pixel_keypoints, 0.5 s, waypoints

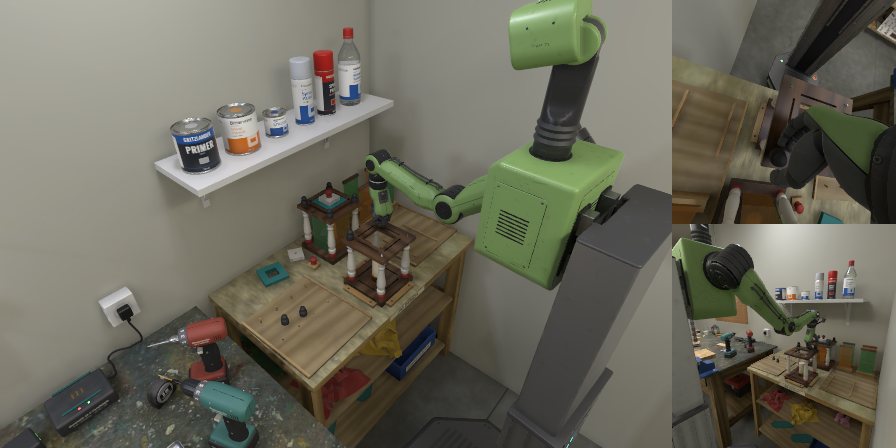R 143 -33 1452, -23 39 89, 39 88 -29, 37, tips 15 21 124, 23 73 125, 7 73 125, -10 40 66. Base. Camera 1067, -5 -81 -58

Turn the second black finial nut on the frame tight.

R551462500537476499542492502t500508500i500492500m499493500r500500499 B500500500
